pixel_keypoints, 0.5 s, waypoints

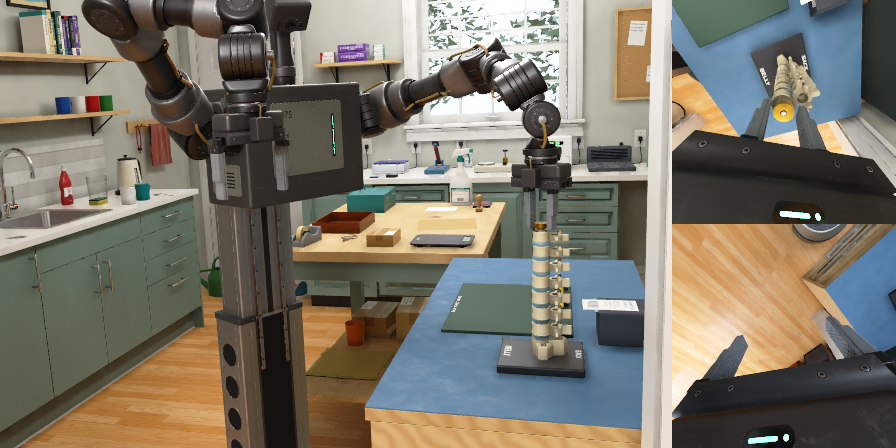R -135 -60 1186, 5 98 18, 74 -16 65, 110. L 414 -3 1468, 6 98 18, 66 10 -74, 36. Base. Camera 577, -5 -98 -18

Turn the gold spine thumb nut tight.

R411334500 L702408500715494518690498481 B500500500
